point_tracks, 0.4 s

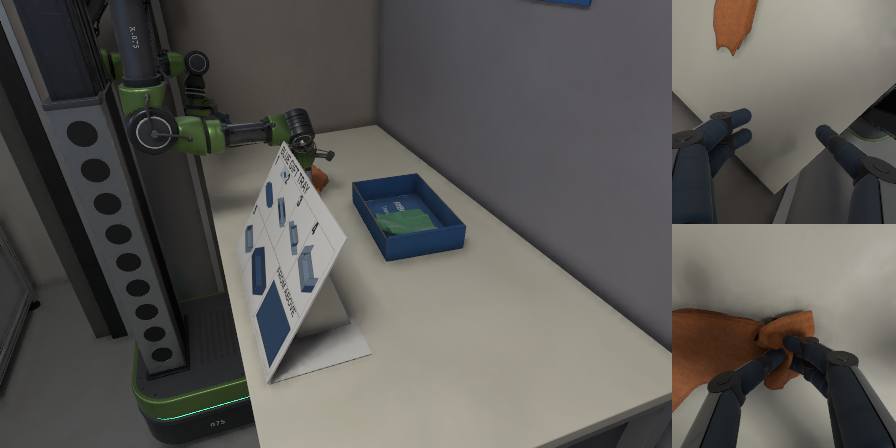R -84 -101 1292, 4 82 58, -6 58 -81, 0, tips 0 -7 145, 12 7 147, -12 8 146. L -384 -283 1439, 38 69 61, -57 69 -43, 66, tips 0 42 146, 12 -41 146, -12 -41 147. Base. Camera 625, -4 -85 -53
0: (303.6, 151.8, 1.223)
1: (307.2, 187.0, 1.300)
2: (306.4, 190.4, 1.284)
3: (0.000, -0.007, 0.145)
4: (0.012, 0.007, 0.147)
5: (-0.012, 0.008, 0.146)
10: (197.5, 105.9, 1.366)
11: (209.2, 145.2, 1.421)
12: (227.2, 129.3, 1.458)
13: (0.000, 0.042, 0.146)
14: (0.012, -0.041, 0.146)
15: (-0.012, -0.041, 0.147)
base: (0.000, 0.000, 0.000)

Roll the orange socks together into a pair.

0: (303.8, 152.4, 1.227)
1: (307.7, 186.7, 1.310)
2: (306.0, 193.6, 1.273)
3: (0.000, -0.025, 0.145)
4: (0.012, 0.026, 0.146)
5: (-0.012, 0.028, 0.146)
10: (197.5, 105.9, 1.366)
11: (209.1, 145.3, 1.421)
12: (227.3, 129.2, 1.458)
15: (-0.012, -0.041, 0.146)
